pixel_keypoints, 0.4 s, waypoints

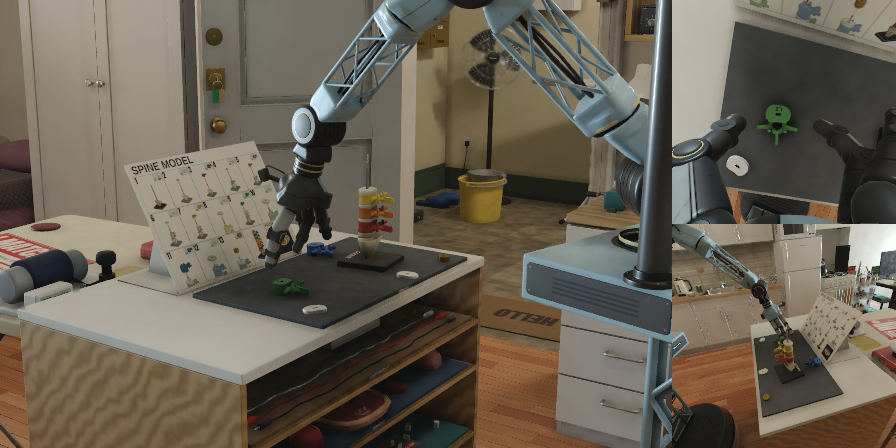R -102 53 2037, -25 89 37, 43 -25 87, 89, tips 0 -63 176, 30 124 157, 0 49 178, -30 125 157. Base. Camera 638, 0 -97 -24

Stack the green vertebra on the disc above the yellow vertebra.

R460468500437554505457537495t500515500i500500500m500491500r500500500 B500500500
